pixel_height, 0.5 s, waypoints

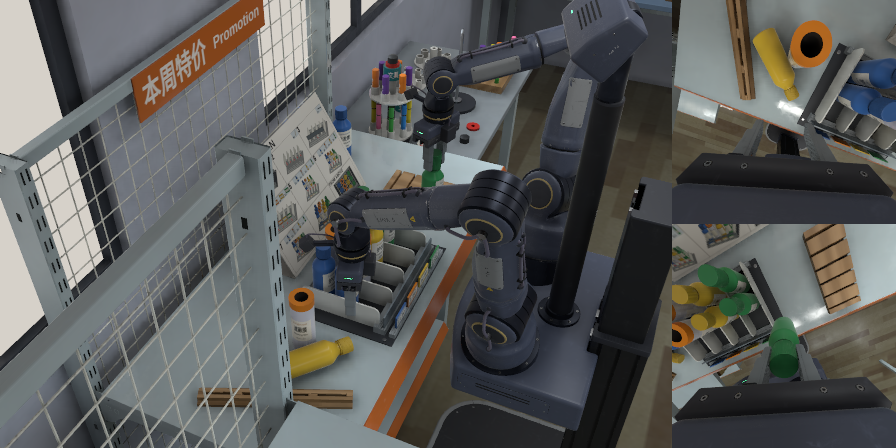R 209 1021 1466, 0 100 1, 72 -1 70, 33. L 11 1084 1084, 0 100 0, 13 0 99, 58. Base. Camera 1278, -1 64 77, 100 2 0

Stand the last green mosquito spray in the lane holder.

R408183229499519501467 L351297194500500500500 B500500500
